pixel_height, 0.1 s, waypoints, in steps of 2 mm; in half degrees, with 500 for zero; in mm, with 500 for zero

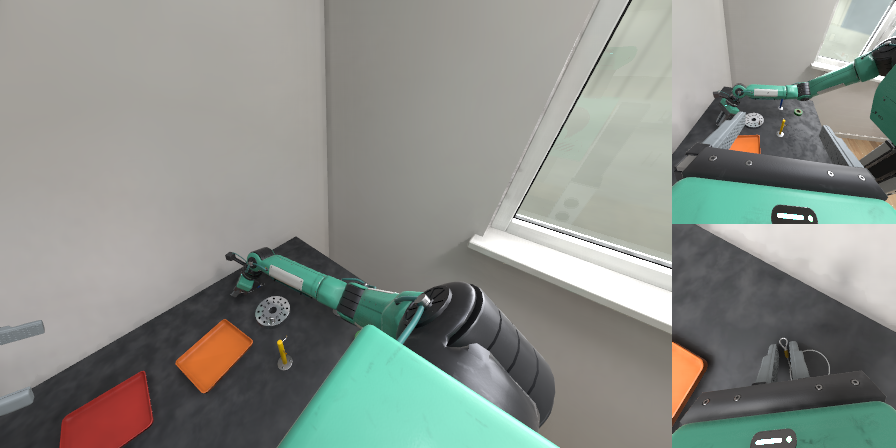R -382 718 571, -61 80 -2, -3 0 100, 17. L -409 321 142, 71 31 64, 68 -3 -73, 110. Camera 1536, 0 58 82, 100 0 0

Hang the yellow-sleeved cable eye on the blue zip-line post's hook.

R235290409500500500495 L024360607500500500500
